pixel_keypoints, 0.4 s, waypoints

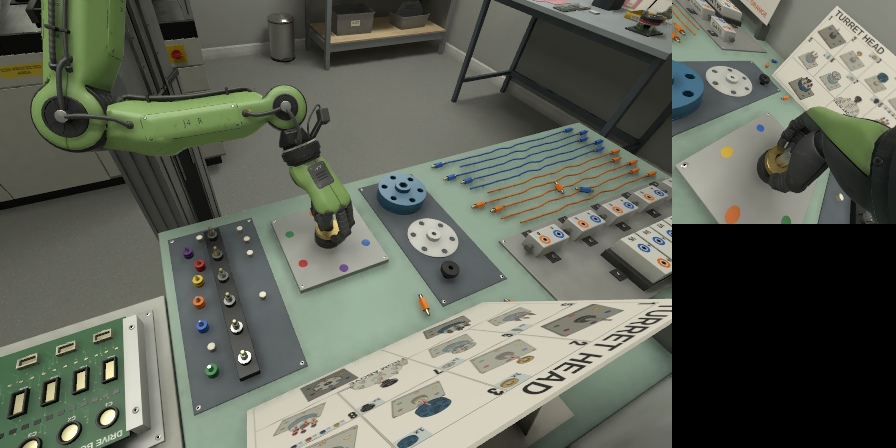R -14 3 621, -7 67 74, 67 58 -47, 41, tips 15 17 124, 24 73 125, 6 73 125, -10 42 56. Base. Camera 1365, 5 -67 -74

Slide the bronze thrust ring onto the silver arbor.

R494433512481490512505520510t500499500i500501500m500502500r500499500 B500500501
